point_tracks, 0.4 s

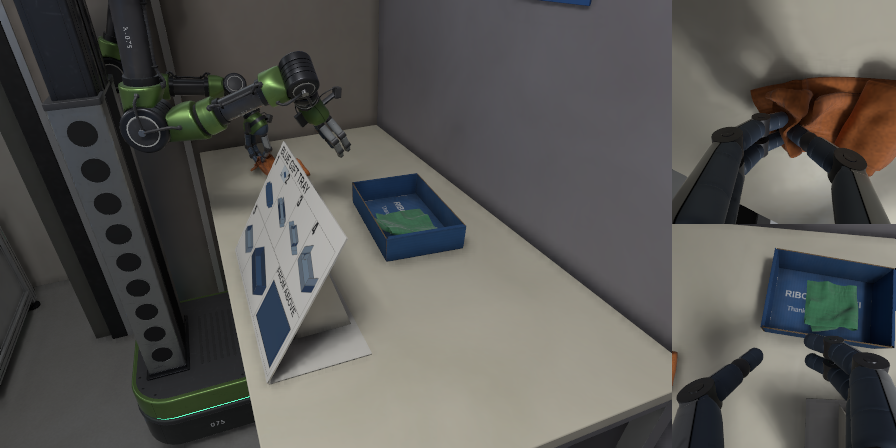R 3 -198 1110, 50 64 58, 45 39 -81, 42, tips 0 -30 145, 12 29 147, -12 29 146. L -255 -223 1469, 4 84 54, 82 28 -49, 0, tips 0 11 145, 12 -4 146, -12 -5 147. Base. Camera 625, -4 -85 -53
0: (310.8, 107.8, 1.040)
1: (330.8, 142.2, 1.135)
2: (341.8, 148.2, 1.085)
3: (0.000, -0.030, 0.145)
4: (0.012, 0.029, 0.147)
5: (-0.012, 0.029, 0.146)
10: (254.3, 122.2, 1.404)
11: (261.3, 157.3, 1.464)
12: (256.9, 156.1, 1.473)
13: (0.000, 0.011, 0.145)
14: (0.012, -0.004, 0.146)
15: (-0.012, -0.005, 0.147)
base: (0.000, 0.000, 0.000)

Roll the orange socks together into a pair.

0: (310.8, 107.9, 1.040)
1: (330.8, 142.3, 1.135)
2: (341.8, 148.3, 1.085)
3: (0.000, -0.031, 0.146)
5: (-0.012, 0.030, 0.147)
10: (253.7, 115.7, 1.393)
11: (260.8, 151.4, 1.452)
12: (256.4, 150.2, 1.462)
13: (0.000, -0.004, 0.138)
14: (0.012, 0.006, 0.141)
15: (-0.012, 0.006, 0.141)
